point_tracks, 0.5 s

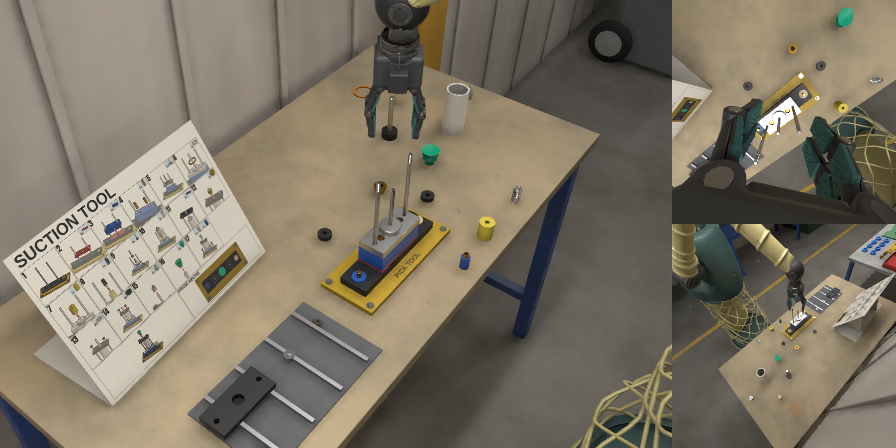R 103 -179 1302, 0 72 69, 100 4 -4, 64. Base. Camera 1058, 1 -72 -69
0: (397.2, 63.2, 1.219)
1: (369.3, 121.2, 1.303)
2: (416.7, 123.0, 1.300)
base: (0.000, 0.000, 0.000)

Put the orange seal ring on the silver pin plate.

0: (387.9, 47.8, 1.330)
1: (362.9, 102.1, 1.416)
2: (406.5, 103.6, 1.412)
